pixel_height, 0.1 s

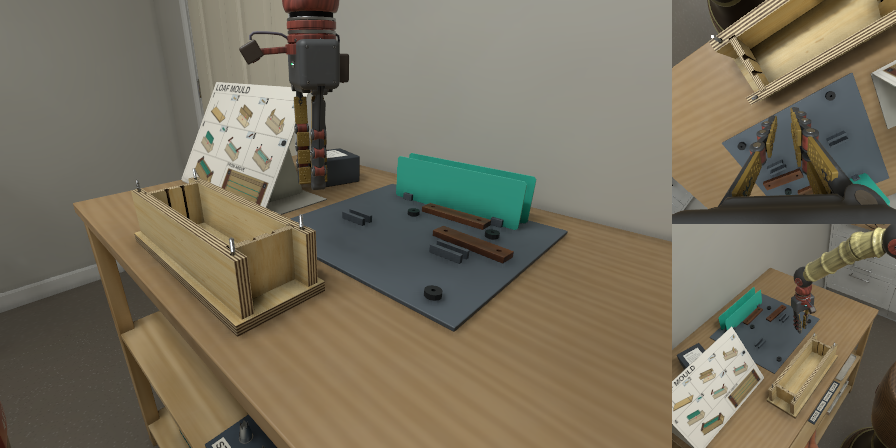R -33 157 551, -1 100 0, -28 -1 96, 22. Base. Camera 325, -1 40 92, 100 1 0

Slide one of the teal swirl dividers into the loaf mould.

R340162170502530499500 B500500500
